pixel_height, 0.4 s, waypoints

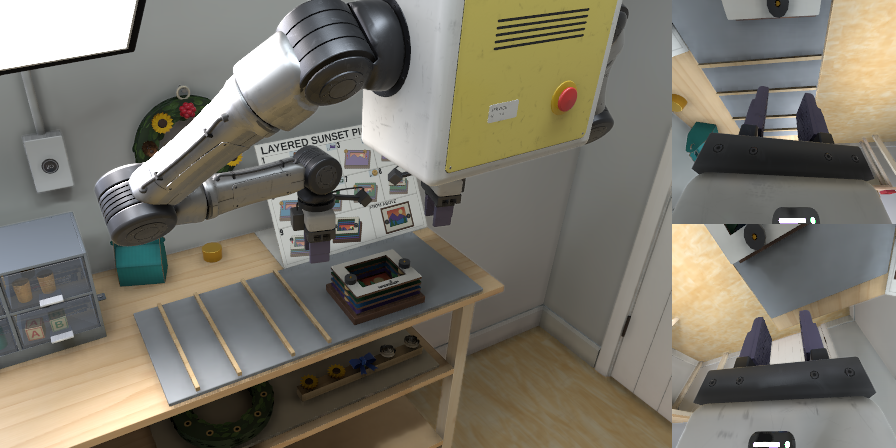R 227 632 1110, 0 100 0, -24 0 97, 37. L -31 633 970, 0 100 0, 24 0 -97, 37. Base. Camera 814, 1 51 86, 100 -1 0

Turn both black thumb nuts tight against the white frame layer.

done
